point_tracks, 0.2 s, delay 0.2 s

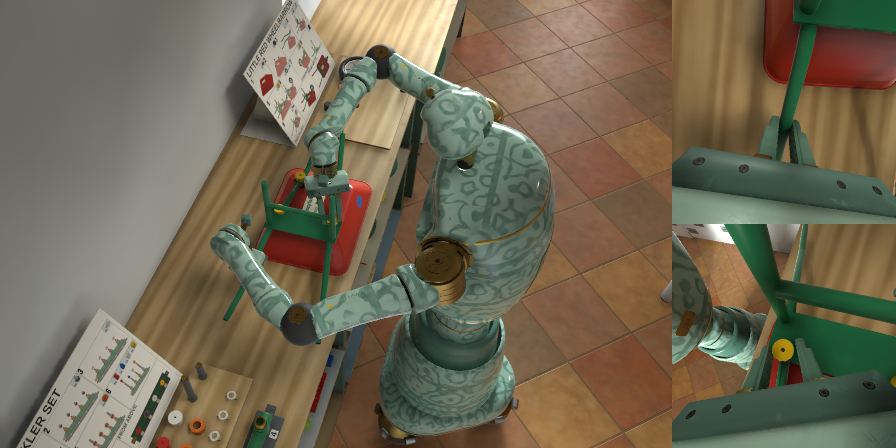R -13 -16 1791, 12 92 37, -98 18 -13, 33. L -221 109 1776, 14 31 94, 91 34 -25, 15. Base. Camera 2391, 0 -59 -80
0: (324.6, 174.5, 1.747)
1: (340.0, 215.3, 1.794)
2: (320.6, 218.8, 1.788)
10: (239.3, 252.0, 1.663)
11: (257.7, 266.5, 1.772)
12: (246.1, 261.7, 1.781)
base: (0.000, 0.000, 0.000)

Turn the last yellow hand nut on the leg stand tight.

0: (319.0, 176.2, 1.744)
1: (333.6, 216.1, 1.792)
2: (326.9, 218.7, 1.787)
10: (239.3, 252.0, 1.663)
11: (255.2, 265.5, 1.774)
12: (248.6, 262.8, 1.779)
